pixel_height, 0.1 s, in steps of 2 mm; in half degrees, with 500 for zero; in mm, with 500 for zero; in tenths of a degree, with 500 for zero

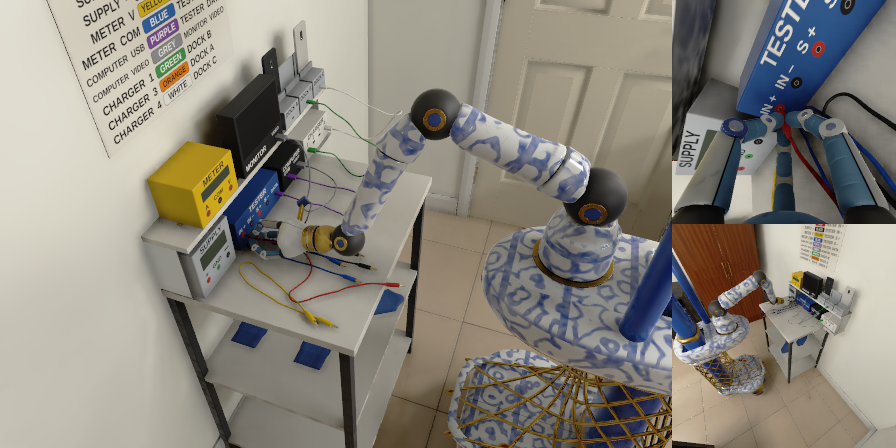R -231 890 942, -88 29 37, 27 96 -10, 4, tips 0 -9 145, 9 5 145, -10 6 145. Base. Camera 1749, -3 67 74, 100 4 0

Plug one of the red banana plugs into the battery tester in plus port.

R254236430500500500496t500512493i480491487m520492488 B500500500
